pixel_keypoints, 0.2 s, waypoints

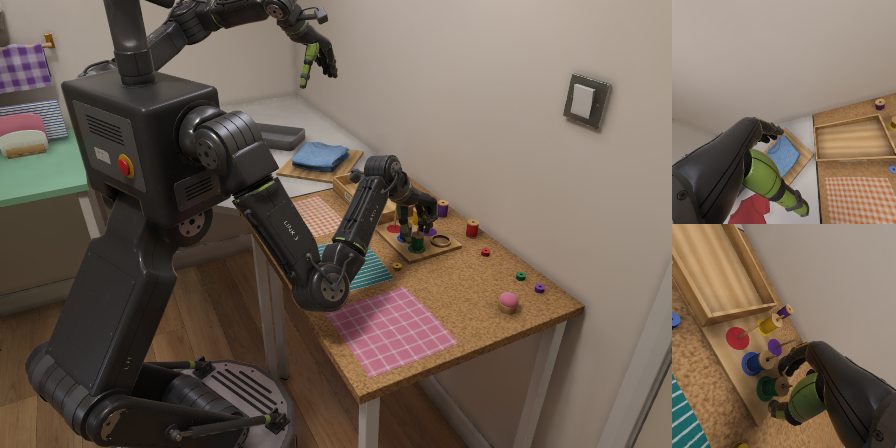R 195 22 1252, 18 91 37, 68 -38 63, 44, tips 15 17 125, 24 76 125, 6 77 125, -10 40 66, -21 40 59. L -44 -368 1303, 1 85 52, -62 42 -67, 96, tips 15 12 123, 21 -106 124, 4 -106 125, -13 -107 122, -28 -104 102. Base. Camera 731, -1 -85 -52

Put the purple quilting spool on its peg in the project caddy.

R574431491571510489588493493t500500500i500500500m500501500l500500500 L480207500467290500496274500 B500500500
